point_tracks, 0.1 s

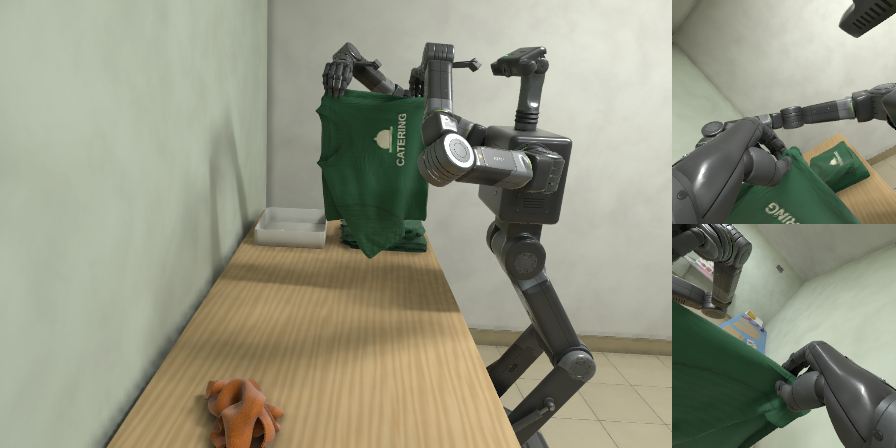R 12 -378 1475, -17 95 -25, -4 -26 -96, 2, tips 17 45 121, 20 63 126, 4 61 126, -13 57 122, -28 57 109. L 266 -362 1465, -3 66 75, -3 75 -66, 0, tips 16 -46 121, 16 -63 125, 4 -59 126, -13 -55 122, -28 -56 109. Base. Camera 678, 5 -96 -29
0: (345.8, 58.4, 1.505)
1: (339.3, 95.9, 1.486)
2: (339.1, 92.2, 1.465)
3: (0.017, 0.045, 0.121)
4: (0.020, 0.063, 0.126)
5: (0.004, 0.061, 0.126)
6: (-0.013, 0.057, 0.122)
7: (-0.028, 0.057, 0.109)
10: (433.5, 61.5, 1.375)
11: (426.5, 100.6, 1.459)
12: (425.9, 96.6, 1.472)
13: (0.016, -0.046, 0.121)
14: (0.016, -0.063, 0.125)
15: (0.004, -0.059, 0.126)
16: (-0.013, -0.055, 0.122)
17: (-0.028, -0.056, 0.109)
base: (0.000, 0.000, 0.000)

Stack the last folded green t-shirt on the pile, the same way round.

0: (345.9, 58.3, 1.507)
1: (339.4, 95.7, 1.486)
2: (339.2, 92.2, 1.467)
3: (0.020, 0.073, 0.105)
4: (0.020, 0.040, 0.117)
5: (0.005, 0.049, 0.120)
6: (-0.012, 0.055, 0.122)
10: (433.7, 61.4, 1.376)
11: (426.7, 100.5, 1.460)
12: (426.1, 96.5, 1.473)
13: (0.020, -0.072, 0.106)
14: (0.020, -0.040, 0.117)
15: (0.004, -0.048, 0.120)
16: (-0.013, -0.054, 0.122)
17: (-0.028, -0.055, 0.109)
base: (-0.002, -0.016, 0.000)
